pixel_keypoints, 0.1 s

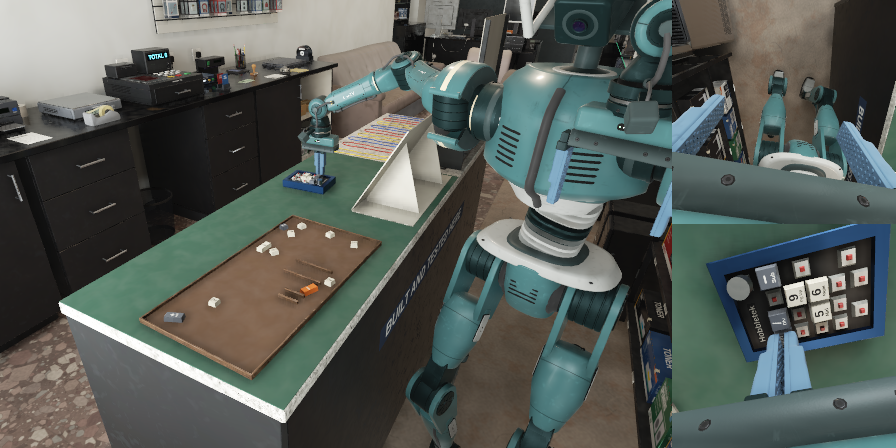R -52 -178 1462, -2 88 48, -92 -20 33, 4. L 335 -20 552, -2 88 48, -72 -35 61, 110. Base. Camera 1440, 2 -88 -48

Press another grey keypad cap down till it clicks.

R484371503488424502478422504 L797332500 B500500500
